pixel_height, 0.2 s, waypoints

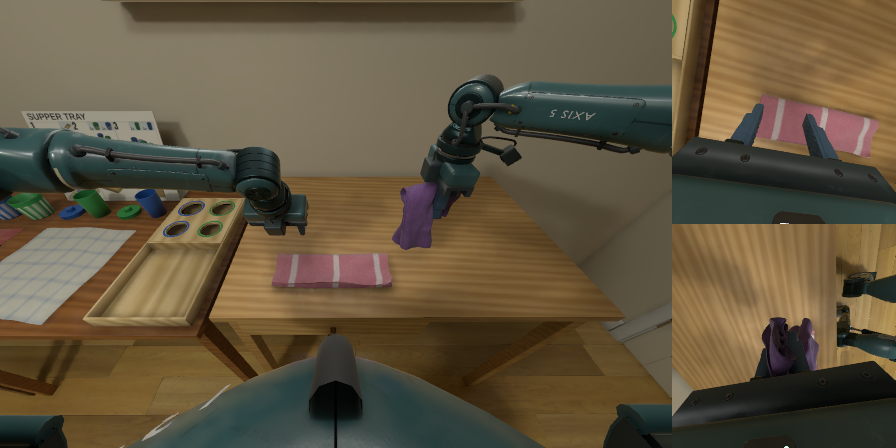R 206 302 367, 0 100 0, 1 0 -100, 14. L -111 359 366, 1 92 40, 100 0 -1, 56. Base. Head 0 43. Camera 595, 0 68 73, 100 0 0

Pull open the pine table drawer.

R432209293500500500495 L287228236 B442500499 E500500
